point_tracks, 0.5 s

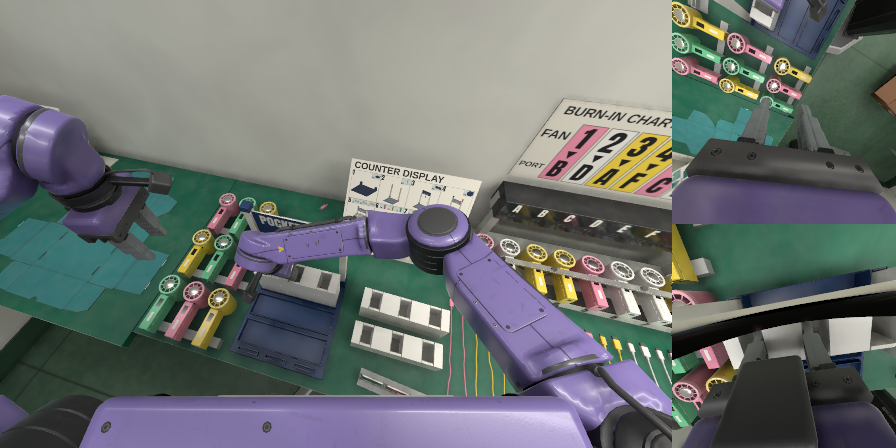R -143 133 704, 6 39 92, 97 21 -15, 50. L -329 32 451, 0 58 81, 0 81 -58, 40. Base. Head 0 54. Camera 759, 0 -58 -81
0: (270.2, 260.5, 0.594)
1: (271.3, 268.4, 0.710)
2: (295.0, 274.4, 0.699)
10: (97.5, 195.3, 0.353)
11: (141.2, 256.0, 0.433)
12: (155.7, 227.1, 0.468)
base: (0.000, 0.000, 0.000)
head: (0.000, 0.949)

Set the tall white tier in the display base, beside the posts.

0: (270.5, 261.5, 0.598)
1: (273.3, 269.6, 0.713)
2: (293.5, 274.7, 0.704)
10: (97.5, 195.4, 0.353)
11: (141.1, 256.1, 0.433)
12: (155.6, 227.2, 0.468)
